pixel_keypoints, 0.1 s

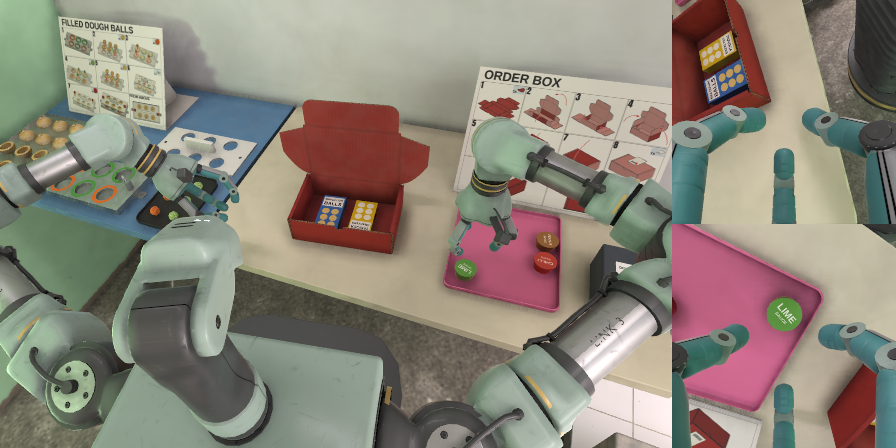R 270 30 830, 8 65 76, -91 -26 32, 62, tips 0 -39 146, 33 19 146, -34 19 147. L -230 -36 875, 72 50 48, -16 79 -59, 34, tips 0 25 147, 22 -12 146, -22 -12 146. Base. Camera 1593, -8 -65 -76

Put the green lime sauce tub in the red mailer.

R644462510653533510615517508t500501501i500500500m501499500 L337424501384489498393456503t500500500i501500500m499500500 B500500500
